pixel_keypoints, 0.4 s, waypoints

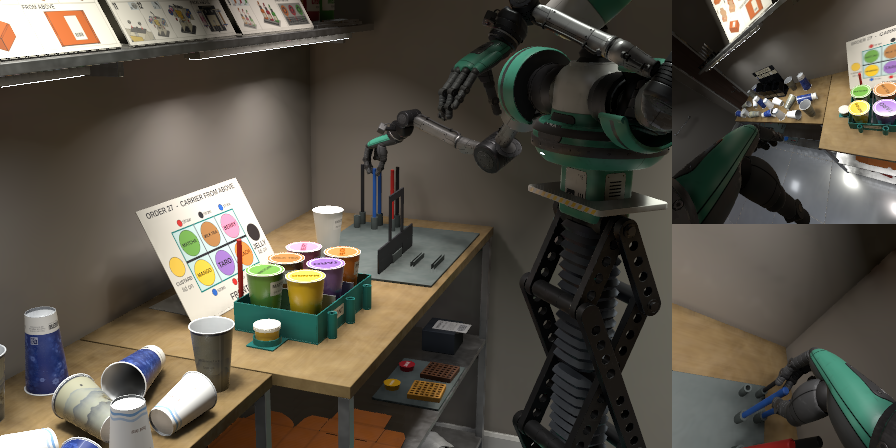R 123 -169 2736, -9 93 35, -70 -31 64, 14, tips 15 32 124, 23 62 125, 6 61 126, -10 41 66, -21 39 59. L 258 -217 1651, 1 97 26, 94 -10 34, 96, tips 15 12 123, 21 -106 124, 4 -106 125, -13 -107 122, -28 -104 102. Base. Camera 754, -1 -97 -26

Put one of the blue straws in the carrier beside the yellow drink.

R541368500540423502534420499t500504499i500498500m500497498r500500499l500500499 L634236500 B500500500
